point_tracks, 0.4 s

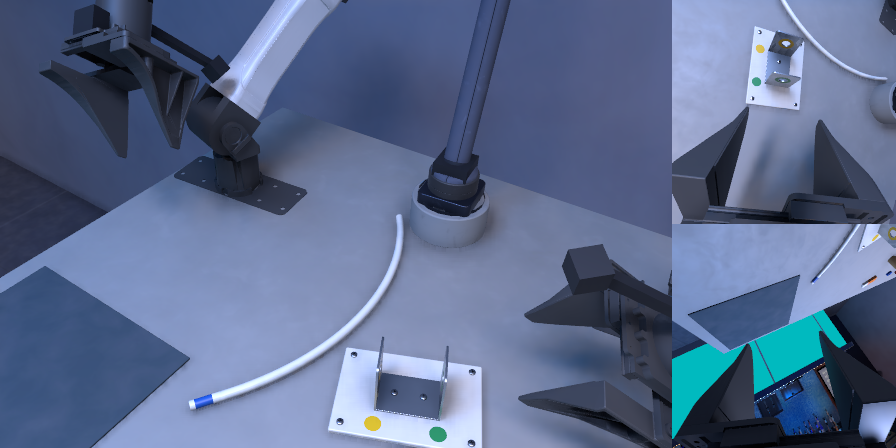R -204 -88 644, -1 99 -16, 88 -7 -47, 75. L 164 107 484, -55 41 73, 26 -75 62, 75. Camera 490, 0 -79 -62
0: (153.3, 37.8, 0.662)
1: (115.9, 147.0, 0.666)
2: (180.3, 135.6, 0.621)
10: (679.0, 308.3, 0.397)
11: (538.8, 305.1, 0.514)
12: (533.3, 407.9, 0.455)

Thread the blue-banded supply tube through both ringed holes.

0: (163.8, 42.6, 0.653)
1: (125.7, 153.0, 0.662)
2: (190.1, 144.8, 0.616)
10: (678.1, 307.7, 0.397)
11: (538.4, 304.6, 0.514)
12: (532.5, 407.1, 0.455)
